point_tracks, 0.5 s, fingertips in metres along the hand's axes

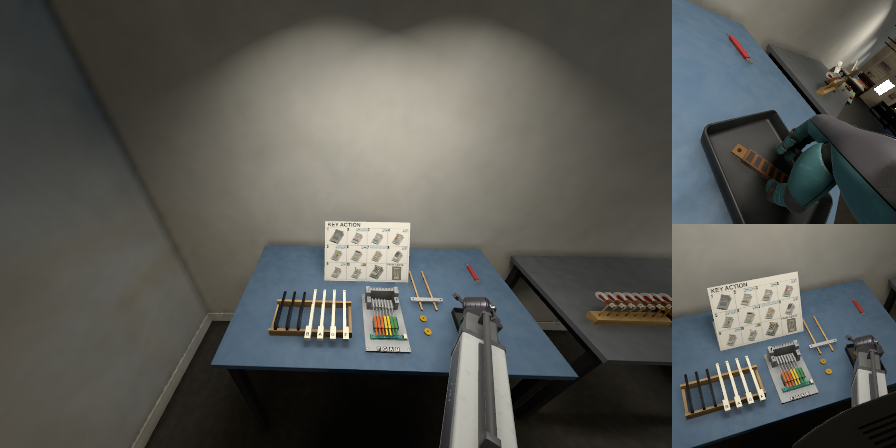R 559 410 881, 0 83 56, 94 -18 27, 36, tips 15 21 122, 24 72 123, 6 72 123, -9 31 78, -18 32 69. Base. Camera 872, 0 -83 -56
0: (488.7, 308.3, 0.814)
1: (471.4, 329.3, 0.874)
2: (482.4, 324.9, 0.889)
3 thumb: (0.015, 0.021, 0.122)
4 index: (0.024, 0.072, 0.123)
5 middle: (0.006, 0.072, 0.123)
6 ring: (-0.009, 0.031, 0.078)
7 little: (-0.018, 0.032, 0.069)
base: (0.000, 0.000, 0.000)

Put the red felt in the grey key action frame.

0: (490.2, 282.4, 0.789)
1: (472.2, 305.4, 0.850)
2: (483.7, 302.0, 0.863)
3 thumb: (0.015, 0.023, 0.122)
7 little: (-0.018, 0.032, 0.071)
